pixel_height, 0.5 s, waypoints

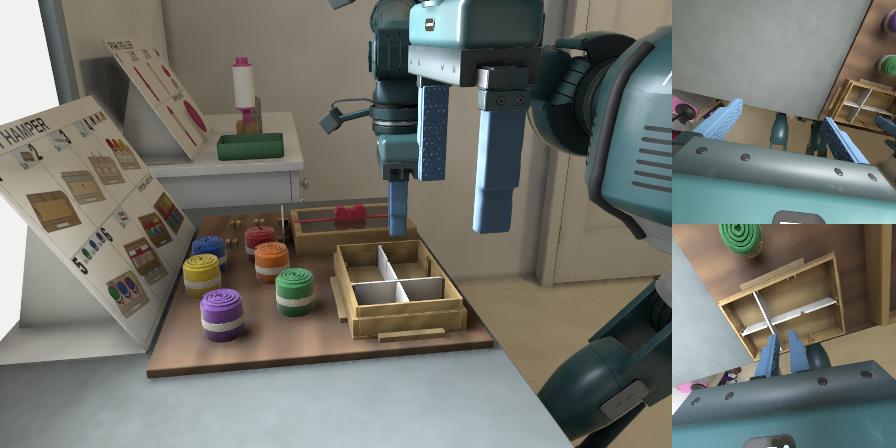R 74 236 640, 1 100 -1, 2 1 100, 15. L 83 104 355, 0 100 0, -13 0 99, 110. Base. Camera 357, -1 34 94, 100 3 0

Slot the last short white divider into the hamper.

R340206111499566497521 L457184254
